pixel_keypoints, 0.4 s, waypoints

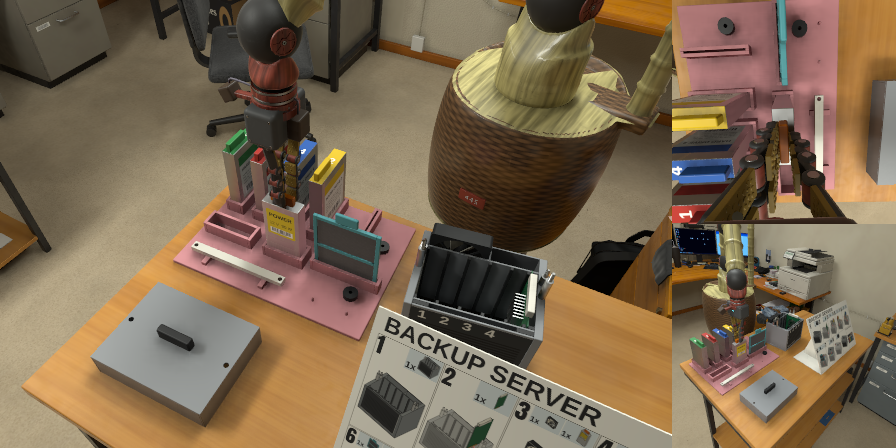R -89 -52 834, -2 69 72, -44 64 -63, 10. Camera 737, 2 -69 -72

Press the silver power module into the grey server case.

R441358496449442493443453500
